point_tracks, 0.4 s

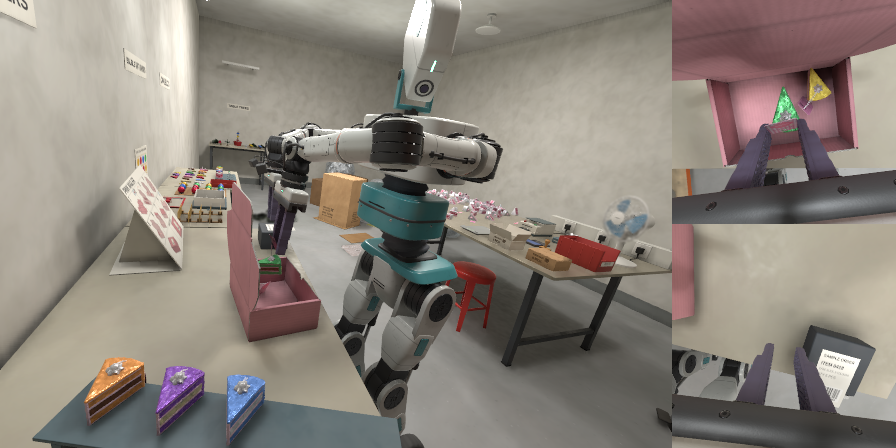R -238 -30 1141, -13 95 29, -45 -32 83, 29. L -154 61 815, -26 94 23, -45 -33 83, 37. Base. Camera 1236, 13 -95 -29
0: (273.7, 183.3, 1.106)
1: (273.2, 216.9, 1.120)
2: (269.6, 213.0, 1.161)
10: (287.2, 202.8, 0.787)
11: (274.3, 241.6, 0.838)
12: (280.5, 249.9, 0.791)
base: (0.000, 0.000, 0.000)

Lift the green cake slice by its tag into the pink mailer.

0: (273.7, 183.3, 1.105)
1: (273.2, 216.9, 1.120)
2: (269.6, 213.0, 1.161)
10: (280.4, 217.2, 0.792)
11: (268.0, 255.0, 0.843)
12: (273.8, 263.8, 0.797)
